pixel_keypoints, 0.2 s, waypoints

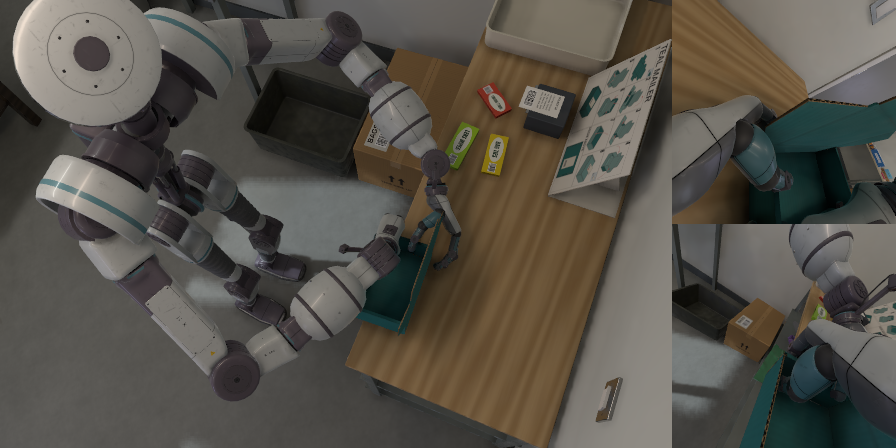R 151 49 1813, 10 33 94, 38 -88 28, 4, tips 20 47 152, 29 70 153, 6 72 153. L 248 84 1743, -56 83 -1, -82 -56 -8, 66, tips 11 -17 153, 30 -104 155, 6 -104 155. Base. Camera 2535, -11 -35 -93

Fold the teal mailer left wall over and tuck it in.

R566511494565536495567528493t506519494i500488496m500493497 L628489494590529494617557493t494502499i500500500m500500500 B500500500
